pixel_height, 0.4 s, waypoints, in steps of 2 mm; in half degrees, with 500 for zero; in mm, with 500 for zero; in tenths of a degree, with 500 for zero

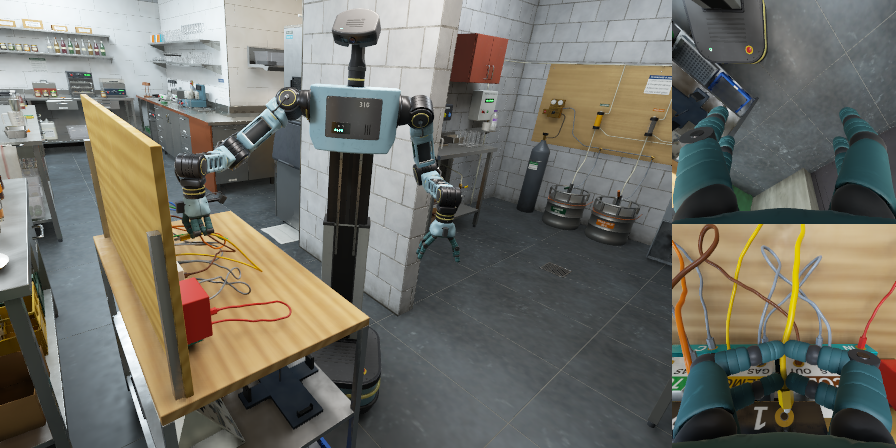R -383 483 981, 0 100 0, 62 0 -79, 0, tips 19 -6 108, 19 7 109, -19 9 109, -19 -8 108. L 397 587 1156, 0 100 0, 100 0 -7, 112, tips 19 66 131, 19 -66 131, -19 -66 131, -19 66 131. Base. Camera 1540, 2 39 92, 100 -5 0

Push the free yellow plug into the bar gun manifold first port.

R194238529500504499501t500514486i500479478m500479479r500520479 L437254476t500500500r500500500 B500500500
